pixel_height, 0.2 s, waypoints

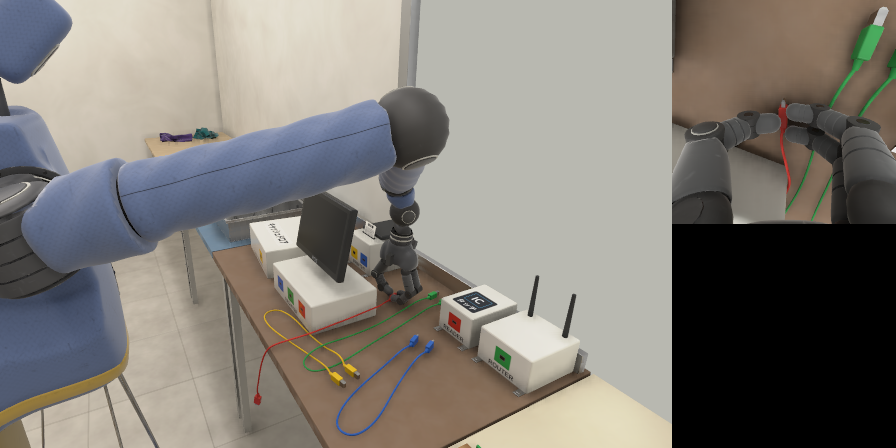R 160 646 1065, -6 100 6, 73 8 -68, 5, tips 0 -15 158, 15 12 159, -15 12 160. Base. Camera 658, 0 37 93, 100 0 0

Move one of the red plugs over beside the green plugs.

R392296010500501501495t500502499i500498499m500497498 B500500499
